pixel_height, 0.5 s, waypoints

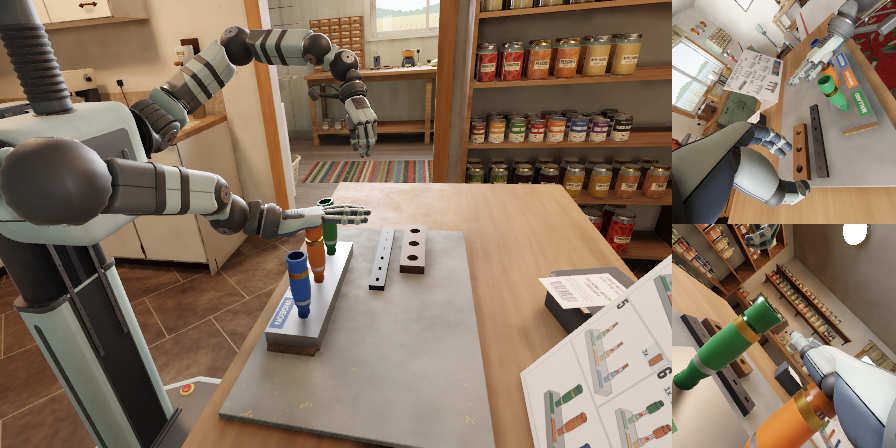R -30 353 617, 56 82 7, 82 -57 7, 25, tips 47 87 63, 22 120 81, 4 129 86, -14 119 86. L 38 242 853, 0 100 0, -37 0 93, 39, tips 12 -13 104, 20 -65 105, 5 -65 105, -9 -34 55. Base. Camera 460, -3 45 89, 100 8 0

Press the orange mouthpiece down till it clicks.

R334249092500499500499t500500500i500500500m500500500r500502496 L359149218500500500501t500500500i500500500m500500500r500500500 B500500500
